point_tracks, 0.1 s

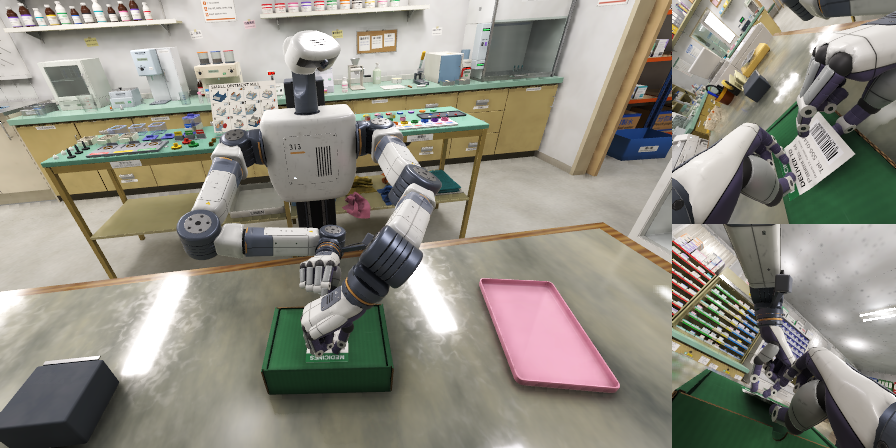R -18 164 606, -2 87 -49, -18 -49 -86, 17, tips 15 23 124, 15 65 125, 6 43 70, -10 41 61, -22 39 57. L -15 223 549, 5 91 41, 100 -4 -3, 5, tips 16 -33 122, 16 -61 123, 7 -43 68, -10 -40 61, -21 -40 55. Base. Camera 569, -5 -84 -53
0: (327.7, 250.3, 0.665)
1: (327.6, 308.2, 0.622)
2: (323.9, 303.4, 0.590)
3: (0.015, 0.023, 0.124)
4: (0.015, 0.065, 0.125)
5: (0.006, 0.043, 0.070)
6: (-0.010, 0.041, 0.061)
7: (-0.022, 0.039, 0.057)
10: (322.6, 292.8, 0.500)
11: (333.7, 347.2, 0.549)
12: (320.0, 347.6, 0.550)
13: (0.016, -0.033, 0.122)
14: (0.016, -0.061, 0.123)
15: (0.007, -0.043, 0.068)
16: (-0.010, -0.040, 0.061)
17: (-0.021, -0.040, 0.055)
base: (0.000, 0.000, 0.000)

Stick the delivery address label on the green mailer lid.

0: (328.0, 250.6, 0.665)
1: (328.0, 308.5, 0.621)
2: (324.3, 303.9, 0.590)
3: (0.015, 0.022, 0.124)
4: (0.015, 0.064, 0.125)
5: (0.006, 0.043, 0.072)
6: (-0.010, 0.042, 0.065)
7: (-0.021, 0.039, 0.058)
10: (323.3, 291.3, 0.500)
11: (337.1, 345.5, 0.549)
12: (318.6, 346.1, 0.550)
13: (0.015, -0.026, 0.124)
14: (0.015, -0.067, 0.125)
15: (0.006, -0.043, 0.067)
16: (-0.010, -0.041, 0.060)
17: (-0.020, -0.040, 0.054)
